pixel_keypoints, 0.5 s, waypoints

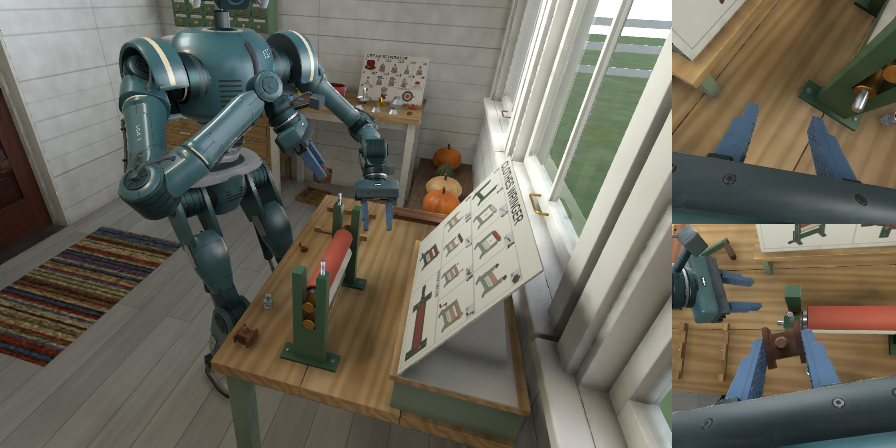R -34 -122 872, 54 74 40, -5 51 -86, 35. L 110 6 1020, 2 99 -15, -100 1 -9, 51. Base. Camera 1360, 4 -86 -51

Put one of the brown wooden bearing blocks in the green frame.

R481380522510445489508450524 L539436500
